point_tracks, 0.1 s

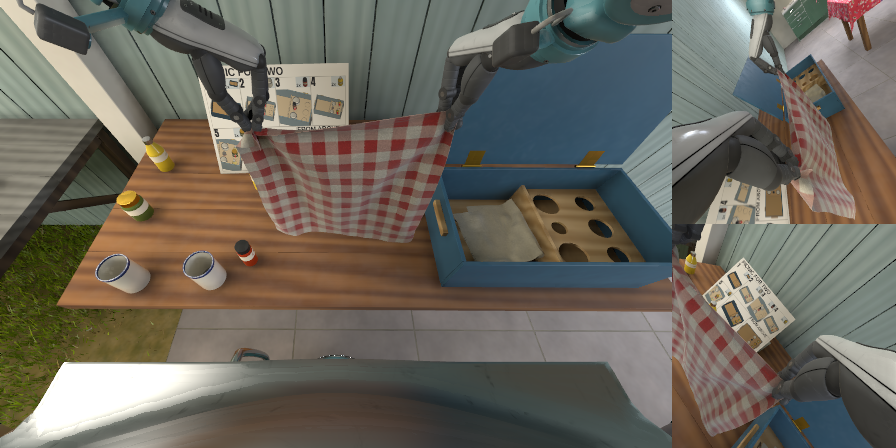R 159 -143 358, 0 54 84, -25 -82 52, 0, tips 15 48 124, 23 54 127, 3 46 124. L -119 -145 359, 0 54 84, -94 28 -18, 0, tips 17 -40 125, 22 -52 126, 5 -39 121. Base. Head 0 57. Camera 627, 0 -54 -84
0: (494.6, 15.2, 0.257)
1: (452.8, 124.8, 0.353)
2: (445.9, 116.0, 0.363)
3: (0.015, 0.048, 0.124)
4: (0.023, 0.054, 0.127)
5: (0.003, 0.046, 0.124)
10: (215.7, 13.3, 0.258)
11: (242.6, 120.2, 0.357)
12: (256.9, 117.2, 0.361)
13: (0.017, -0.040, 0.125)
14: (0.022, -0.052, 0.126)
15: (0.005, -0.039, 0.121)
base: (0.000, 0.000, 0.000)
head: (-0.001, 1.001)

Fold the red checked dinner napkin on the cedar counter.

0: (493.5, 24.9, 0.259)
1: (452.4, 131.4, 0.354)
2: (445.2, 122.2, 0.365)
3: (0.019, 0.080, 0.107)
4: (0.018, 0.027, 0.114)
5: (0.005, 0.037, 0.119)
10: (216.5, 23.0, 0.260)
11: (243.0, 126.7, 0.359)
12: (257.3, 123.6, 0.362)
13: (0.019, -0.072, 0.108)
14: (0.018, -0.029, 0.114)
15: (0.005, -0.036, 0.120)
head: (-0.003, 0.998)
